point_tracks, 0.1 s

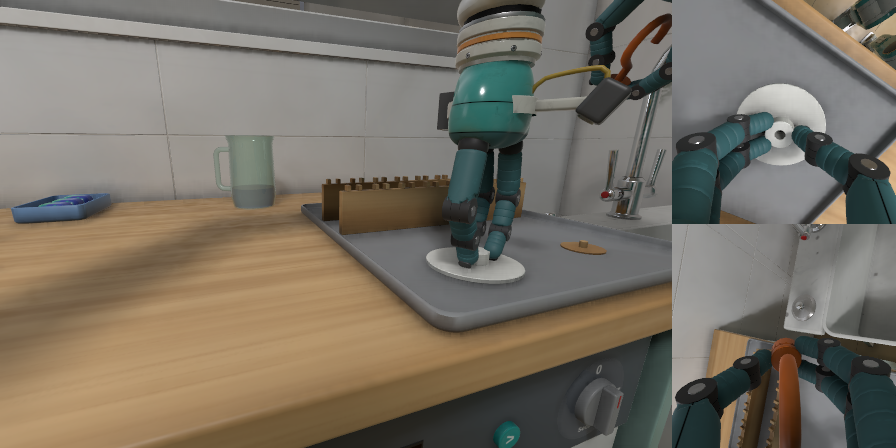R 335 -173 365, 12 53 84, 48 71 -52, 17, tips 0 -17 146, 12 17 147, -12 16 146. L 126 19 279, 0 97 25, -68 18 -72, 16, tips 0 15 145, 12 -17 146, -12 -18 147. Base. Head 0 14. Camera 1003, 0 -97 -25
0: (705.1, -50.6, 0.264)
1: (601.1, 71.3, 0.374)
2: (630.4, 85.6, 0.355)
3: (0.000, -0.017, 0.146)
4: (0.012, 0.017, 0.147)
5: (-0.012, 0.016, 0.146)
10: (489.8, 103.4, 0.249)
11: (466.3, 248.3, 0.266)
12: (480.1, 239.3, 0.292)
13: (0.000, 0.015, 0.145)
14: (0.012, -0.017, 0.146)
15: (-0.012, -0.018, 0.147)
base: (0.000, 0.000, 0.000)
head: (-0.001, 0.250)

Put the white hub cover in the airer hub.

0: (705.1, -50.7, 0.264)
1: (606.9, 74.1, 0.371)
2: (624.2, 82.5, 0.359)
3: (0.000, -0.008, 0.143)
4: (0.012, 0.007, 0.144)
5: (-0.012, 0.010, 0.144)
10: (489.9, 102.8, 0.249)
11: (469.5, 245.8, 0.271)
12: (477.5, 240.6, 0.286)
13: (0.000, 0.007, 0.142)
14: (0.012, -0.010, 0.144)
15: (-0.012, -0.013, 0.145)
